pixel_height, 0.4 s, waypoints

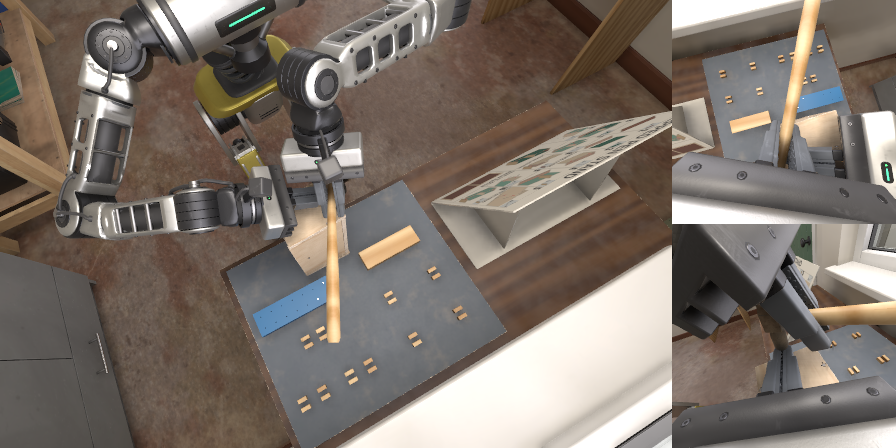R -50 543 253, 87 41 28, 31 0 -95, 1. L -35 512 215, 8 90 -43, -100 8 -1, 13. Base. Camera 806, -6 94 34, 100 6 0

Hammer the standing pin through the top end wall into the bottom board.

R325196260500500501499 L330197330500500500487 B500500500
